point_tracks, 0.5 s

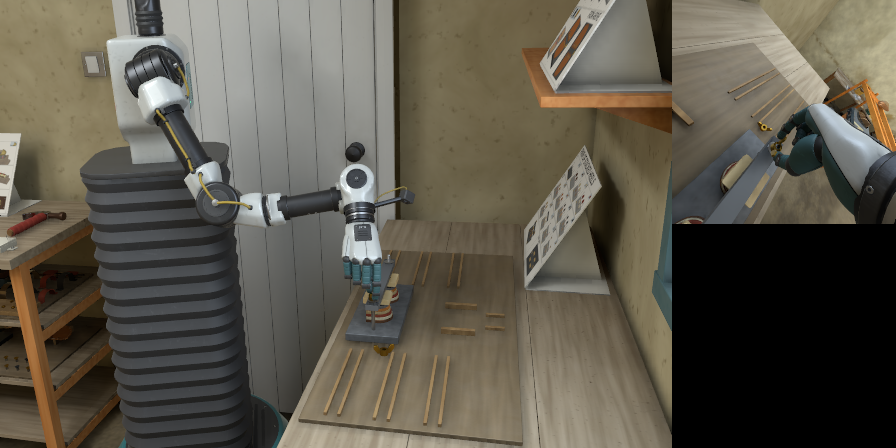R 72 135 1349, 4 94 32, 3 32 -95, 9, tips 13 30 124, 21 65 126, 7 43 74, -10 40 66, -21 39 60. Base. Camera 1486, -4 -95 -32
0: (368.9, 234.0, 1.310)
1: (369.8, 286.6, 1.363)
2: (371.0, 292.7, 1.335)
3: (0.013, 0.030, 0.124)
4: (0.021, 0.065, 0.126)
5: (0.007, 0.043, 0.074)
6: (-0.010, 0.040, 0.066)
7: (-0.021, 0.039, 0.060)
base: (0.000, 0.000, 0.000)

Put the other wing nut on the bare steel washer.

0: (369.6, 222.9, 1.299)
1: (364.4, 275.0, 1.359)
2: (377.3, 283.6, 1.317)
3: (0.014, 0.015, 0.124)
4: (0.017, 0.079, 0.125)
7: (-0.021, 0.039, 0.059)
